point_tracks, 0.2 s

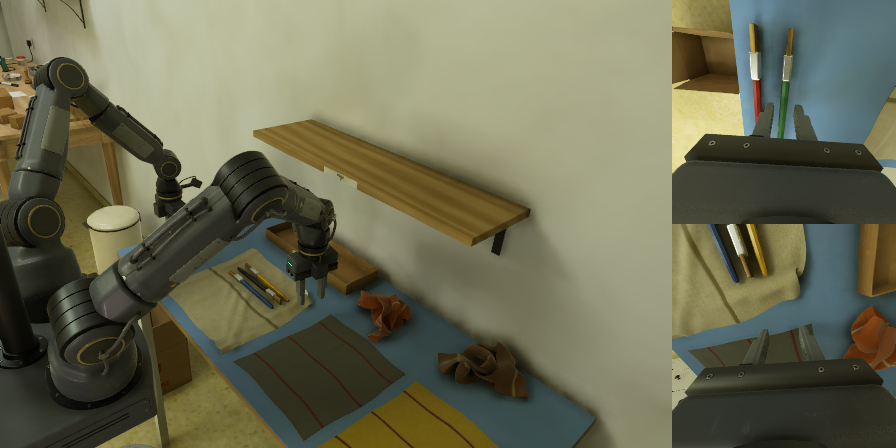R -60 171 1176, -6 88 48, 85 -21 48, 43. L -473 34 1447, -6 88 48, 66 39 -64, 28. Base. Camera 784, 6 -88 -48
0: (311.7, 252.1, 1.118)
1: (298.2, 298.5, 1.161)
2: (321.4, 291.2, 1.191)
10: (169.4, 197.6, 1.390)
11: (177.3, 237.9, 1.431)
12: (169.8, 231.2, 1.462)
base: (0.000, 0.000, 0.000)

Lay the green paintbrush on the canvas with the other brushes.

0: (311.7, 252.0, 1.118)
1: (298.2, 298.4, 1.161)
2: (321.4, 291.2, 1.191)
10: (169.8, 201.4, 1.395)
11: (177.6, 241.5, 1.436)
12: (170.3, 234.7, 1.467)
